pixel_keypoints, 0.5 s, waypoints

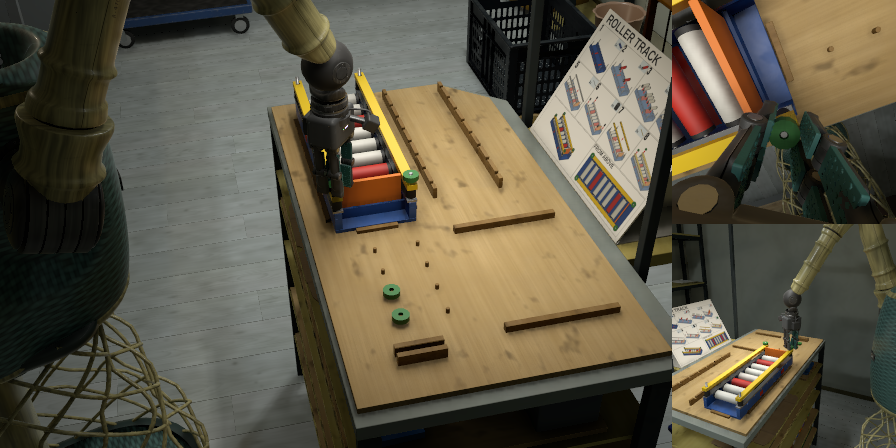R -2 -79 1563, 5 80 60, -46 55 -70, 25. Base. Camera 989, -5 -80 -60

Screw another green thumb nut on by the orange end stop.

R494349500511430495484441506 B500500499
